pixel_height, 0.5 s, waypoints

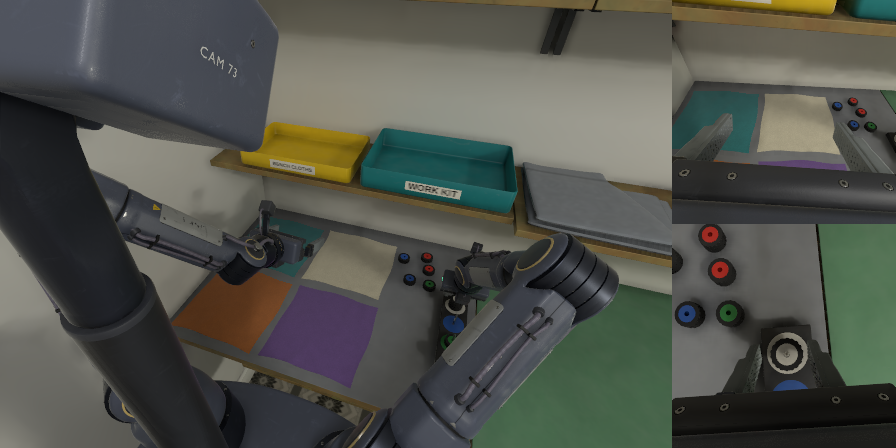R 346 750 636, 15 89 44, 95 0 -32, 50. L -87 536 631, 35 44 83, 92 0 -38, 110. Base. Camera 819, 1 62 78, 100 -1 0

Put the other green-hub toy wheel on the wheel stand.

R436279075501500500500 L296235282500500500500 B500500500
